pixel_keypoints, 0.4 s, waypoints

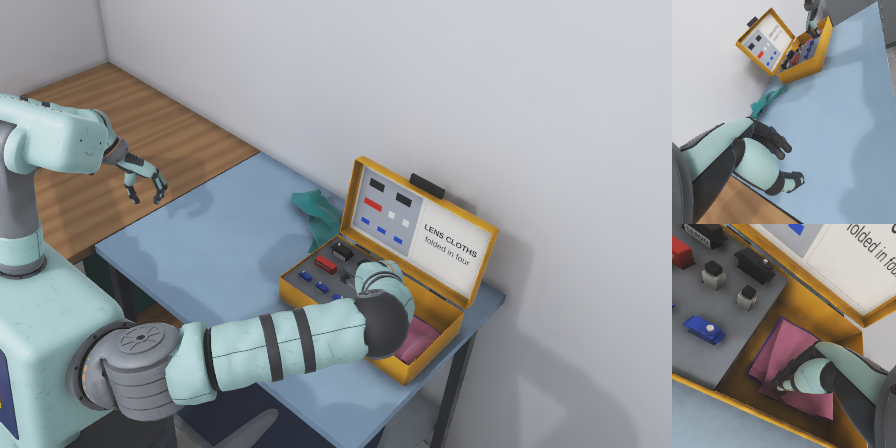R 74 225 1402, -38 77 51, 74 -7 67, 0, tips 11 43 103, 17 40 104, 3 41 105. L -420 -55 1558, -4 81 59, -99 6 -15, 29, tips 12 -19 104, 18 -60 105, 3 -60 105. Base. Camera 1910, 6 -76 -65

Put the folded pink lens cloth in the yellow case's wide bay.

R560598500t504515493i499491496m501495498 L304392500298462500324461500t500500500i500500500m500500500 B500500500
